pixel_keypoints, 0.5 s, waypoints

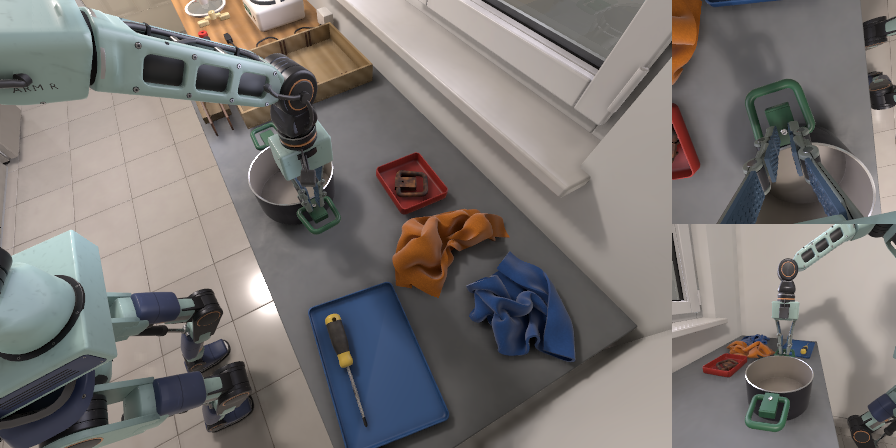R -50 -52 698, 7 52 85, -88 43 -19, 15. Base. Camera 680, -7 -52 -85

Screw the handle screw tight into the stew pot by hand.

R469406503476453511477473495 B500500500
